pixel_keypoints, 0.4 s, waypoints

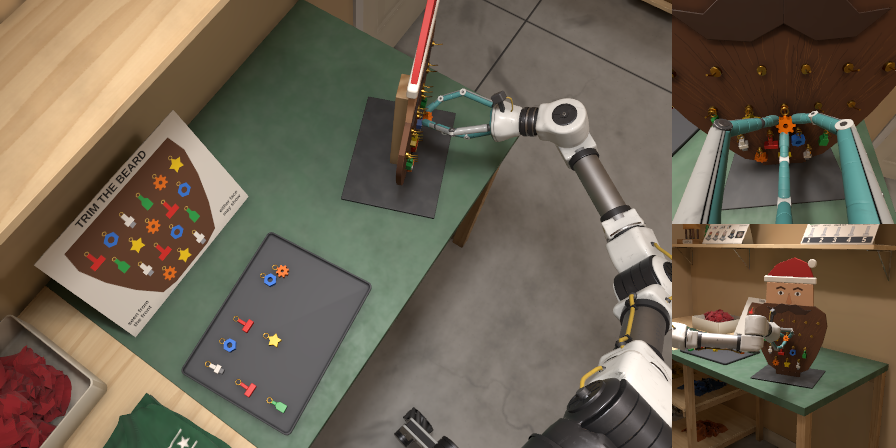R 206 -231 1404, -87 -10 49, 46 -54 71, 20, tips 0 -14 199, 16 10 199, -14 9 199. Base. Camera 1415, -3 -38 -93

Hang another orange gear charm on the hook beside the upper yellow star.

R641345503586347506590339499t500502499i496498499m504498499 B500500500
